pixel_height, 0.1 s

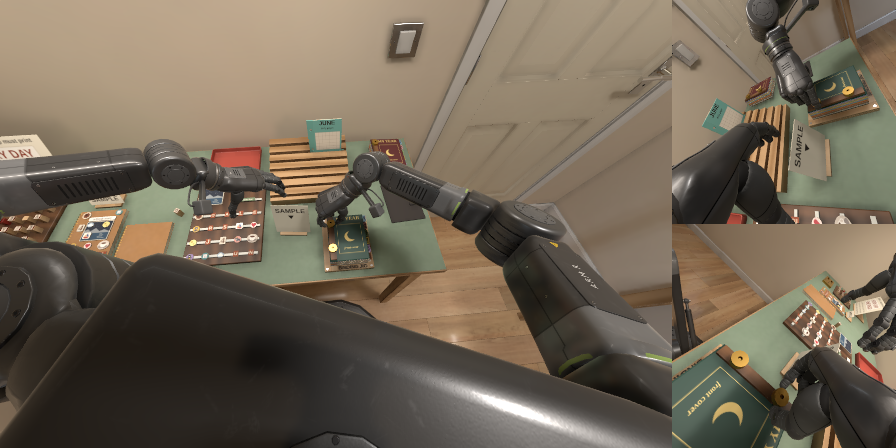R -12 592 319, 1 100 0, -97 1 -25, 14, tips 15 27 124, 15 68 125, 6 45 62, -10 43 56, -22 42 51. L -206 507 329, 0 100 0, -87 0 -50, 96, tips 15 23 117, 21 -117 118, 4 -118 119, -13 -118 115, -28 -115 94. Base. Head 17 62. Camera 670, 0 88 47, 100 0 0

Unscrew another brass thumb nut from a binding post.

R330222078500547500507t500495500i500504500m500498507r501497505l500498504 L258204162500500500500t500500500i500500499m500499500r500500500l500500500 B500500500
